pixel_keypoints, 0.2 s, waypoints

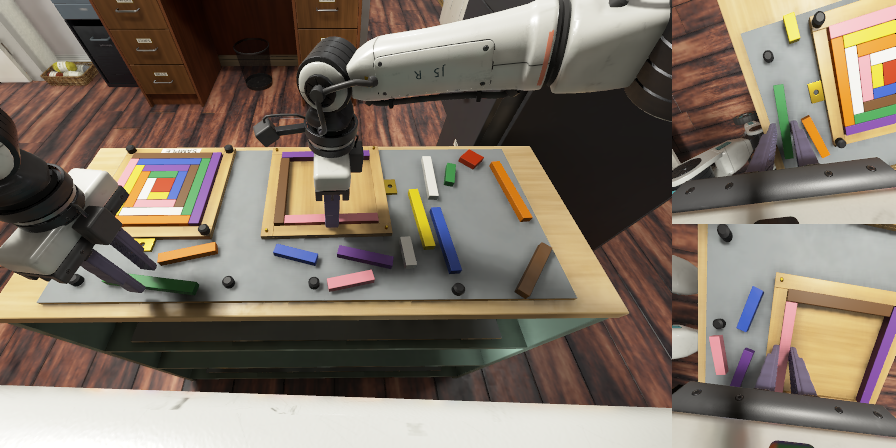R -8 -16 531, -1 58 82, -3 -82 57, 18. L -306 79 448, 0 57 82, 12 -81 57, 27. Base. Head 2 55. Camera 461, 0 -58 -82

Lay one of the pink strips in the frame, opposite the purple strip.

R494414500495503492495468508 L249511501 B500500500
